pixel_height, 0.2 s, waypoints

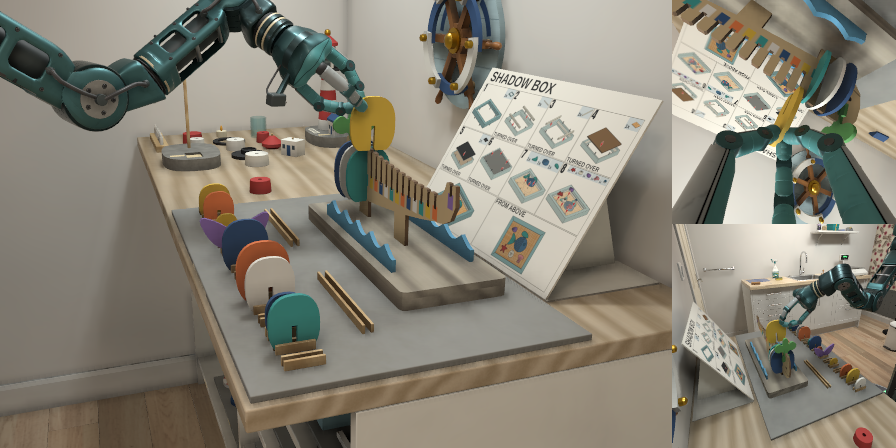R 32 175 1130, 72 65 24, -32 1 95, 1, tips 0 -13 152, 6 3 150, -5 3 150. Base. Camera 406, 0 32 95, 100 0 0

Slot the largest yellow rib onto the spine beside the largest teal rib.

R354113214500500500521t500524485i475485478m526485478 B500500500
